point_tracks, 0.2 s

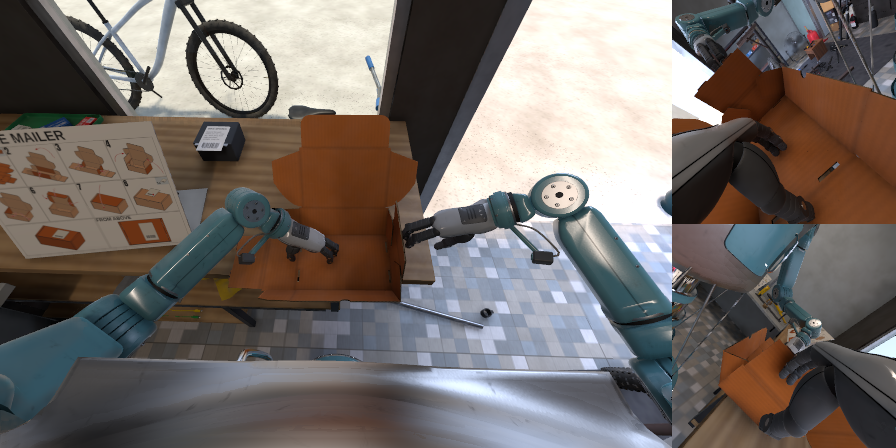R 186 40 527, -29 43 85, -96 -13 -26, 56, tips 15 11 124, 21 82 125, 4 83 125. L -61 85 632, 1 53 85, -100 -1 1, 78, tips 15 1 125, 21 -92 125, 4 -93 125. Base. Head 1 57. Camera 594, 0 -54 -84
0: (466.2, 216.5, 0.425)
1: (439.3, 244.4, 0.537)
2: (407.9, 240.2, 0.517)
3: (0.015, 0.011, 0.124)
4: (0.021, 0.082, 0.125)
5: (0.004, 0.083, 0.125)
10: (305.4, 233.3, 0.530)
11: (290.9, 256.8, 0.632)
12: (330.1, 257.2, 0.631)
13: (0.015, 0.001, 0.125)
14: (0.021, -0.092, 0.125)
15: (0.004, -0.093, 0.125)
base: (0.000, 0.000, 0.000)
head: (0.025, 1.001)

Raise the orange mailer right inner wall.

0: (461.8, 211.6, 0.427)
1: (436.5, 242.3, 0.538)
2: (404.8, 237.7, 0.518)
4: (0.021, 0.083, 0.125)
5: (0.004, 0.084, 0.125)
10: (305.0, 235.6, 0.537)
11: (290.5, 258.7, 0.639)
12: (328.6, 259.4, 0.638)
13: (0.015, -0.001, 0.125)
14: (0.021, -0.093, 0.125)
15: (0.004, -0.093, 0.126)
